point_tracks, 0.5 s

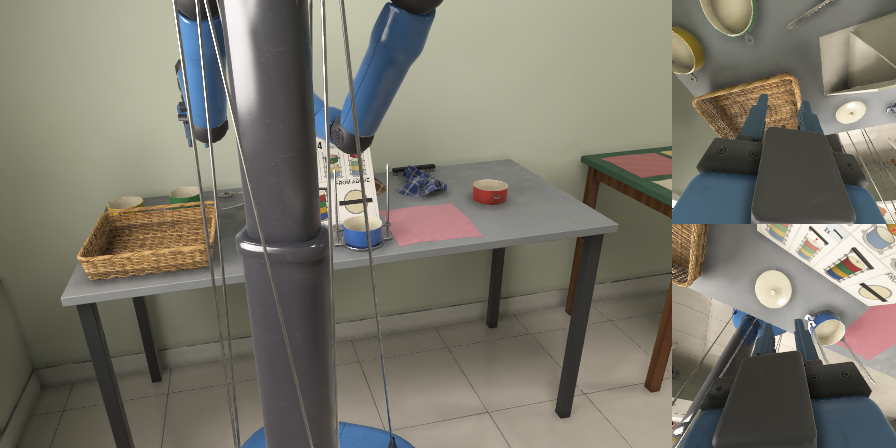R -147 -184 1492, 4 91 42, 64 -35 68, 30. L -424 -253 1671, 4 91 42, 96 8 -26, 45. Base. Camera 715, -4 -91 -42
0: (278.2, 114.0, 1.441)
1: (275.5, 159.2, 1.475)
2: (288.4, 154.4, 1.509)
10: (193.1, 103.2, 1.621)
11: (208.3, 142.1, 1.662)
12: (189.7, 141.4, 1.679)
base: (0.000, 0.000, 0.000)

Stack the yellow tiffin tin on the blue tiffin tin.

0: (278.4, 114.0, 1.442)
1: (275.8, 159.2, 1.475)
2: (288.6, 154.4, 1.509)
10: (193.4, 103.1, 1.621)
11: (208.5, 142.1, 1.662)
12: (189.9, 141.3, 1.679)
base: (-0.005, 0.097, -0.165)
